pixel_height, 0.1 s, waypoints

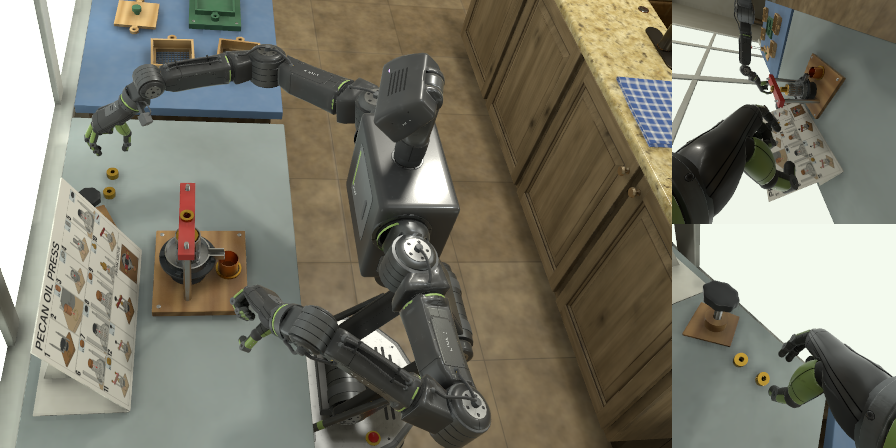R -374 1334 1284, 0 100 0, -97 0 -26, 48, tips 15 15 124, 24 78 125, 6 79 126, -10 40 66, -22 39 59. L -10 1155 690, -62 78 -6, 11 1 -99, 33, tips 15 -14 109, 16 -81 110, 6 -43 74, -10 -40 66, -21 -39 60. Base. Camera 1447, 11 77 63, 99 -15 0

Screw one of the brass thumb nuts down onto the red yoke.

R111165036500497501501t500499500i500501500m500500500r500500500l501500499 L238325293500500500501t500500500i500500501m500500499r500501499l500499498 B499500500
